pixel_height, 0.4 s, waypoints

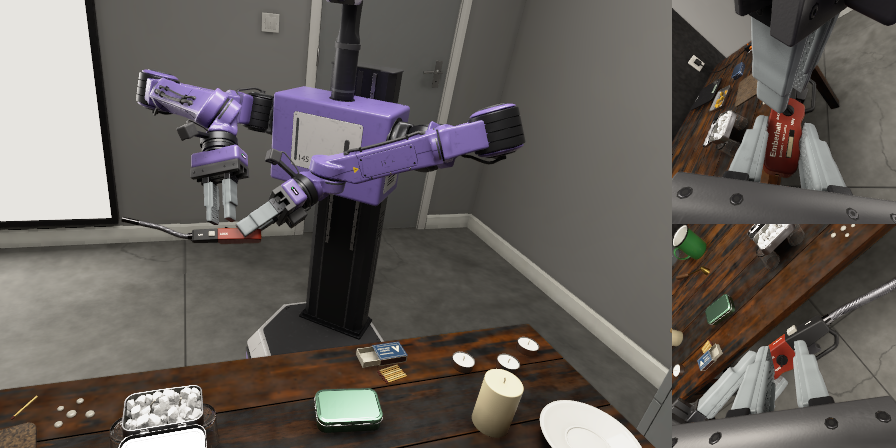R -170 364 744, 17 72 -67, -94 33 11, 23. L -128 390 743, -69 38 -61, -22 69 68, 33. Camera 553, 5 43 90, 99 -10 0

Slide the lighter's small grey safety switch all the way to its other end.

R212214198494474525500 L243230163500500500467
